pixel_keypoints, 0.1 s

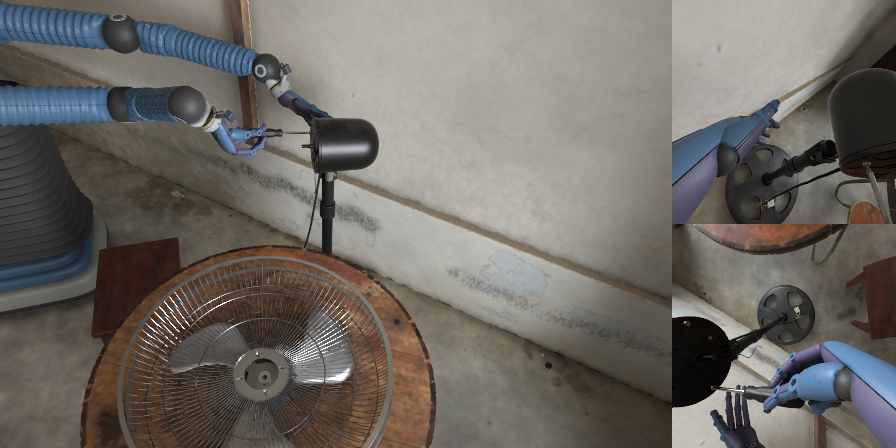R -204 -248 1284, 71 -28 65, -14 85 51, 16, tips 14 27 145, 23 55 142, 7 61 143, -9 36 58. L -95 -259 1407, 13 97 -23, -78 -4 -63, 5, tips 62 -120 84, 26 -137 132, -5 -143 138, -21 -132 135. Camera 1616, 5 -68 -73

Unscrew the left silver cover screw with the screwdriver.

R387368497425357505426369496t501526497i498492497m499482491r500500500 L463316500463369498472371502t500499500m500500500r500499500
